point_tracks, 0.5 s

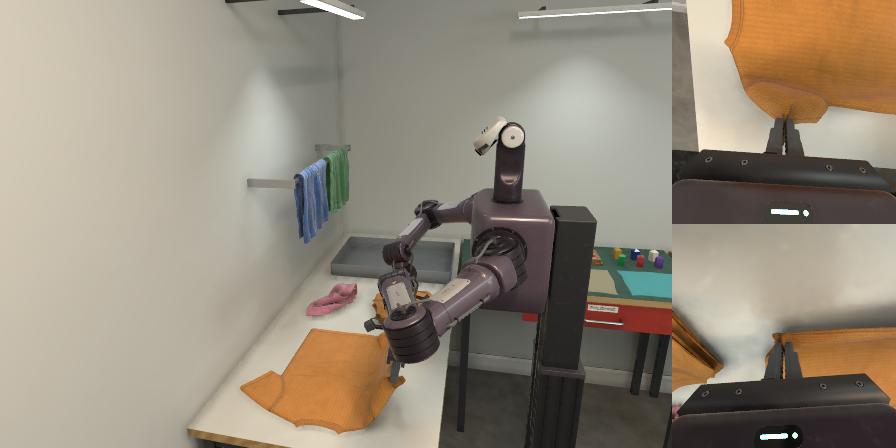R 195 359 1641, -12 93 34, -25 30 -92, 3. L 158 415 1322, -10 94 34, 25 -30 92, 4. Base. Camera 1713, -4 -95 -31
0: (398.7, 298.2, 1.600)
1: (393.4, 327.9, 1.652)
2: (392.4, 331.4, 1.630)
10: (399.7, 338.1, 1.282)
11: (393.8, 373.4, 1.333)
12: (392.6, 378.5, 1.311)
base: (0.000, 0.000, 0.000)

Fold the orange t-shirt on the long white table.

0: (383.8, 293.0, 1.609)
1: (384.8, 323.8, 1.655)
2: (383.8, 327.0, 1.635)
10: (370.6, 326.4, 1.294)
11: (368.8, 362.8, 1.342)
12: (367.3, 367.0, 1.323)
